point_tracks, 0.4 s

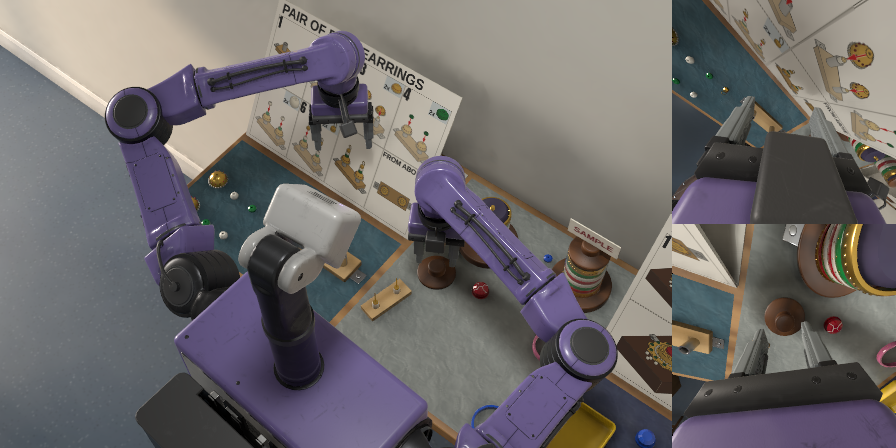R 178 55 1614, 6 56 83, 98 11 -15, 48. L 13 -152 1644, 6 56 83, 100 -3 -6, 80. Base. Camera 1445, -7 -56 -83
0: (437.5, 215.7, 1.515)
1: (416.3, 251.9, 1.619)
2: (454.6, 256.4, 1.609)
10: (338.2, 93.9, 1.544)
11: (370.1, 137.8, 1.641)
12: (314.6, 139.8, 1.646)
base: (0.000, 0.000, 0.000)

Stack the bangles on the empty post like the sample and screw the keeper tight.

0: (438.1, 224.8, 1.541)
1: (417.2, 259.8, 1.645)
2: (454.9, 264.4, 1.635)
